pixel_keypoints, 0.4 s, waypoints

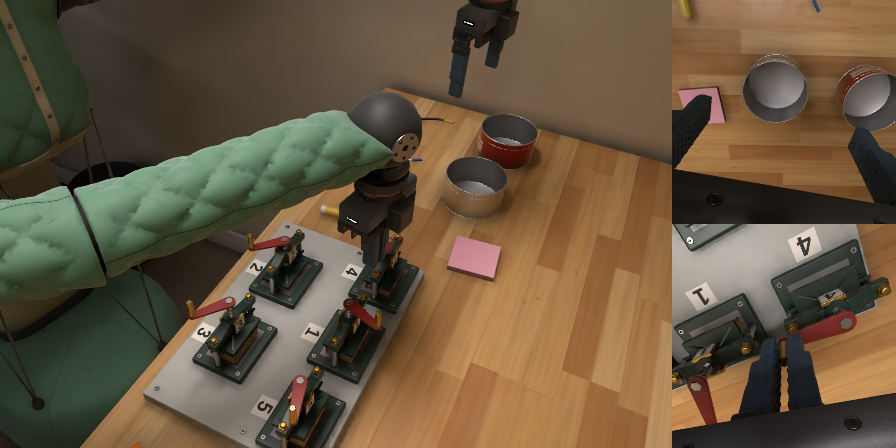R 53 43 848, -1 73 68, 62 -53 58, 7. L 225 -244 989, -2 72 69, 62 -53 58, 110. Camera 744, 2 -73 -69

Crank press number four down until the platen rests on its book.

R526399561518502558526490553 L651168501655253501617299501
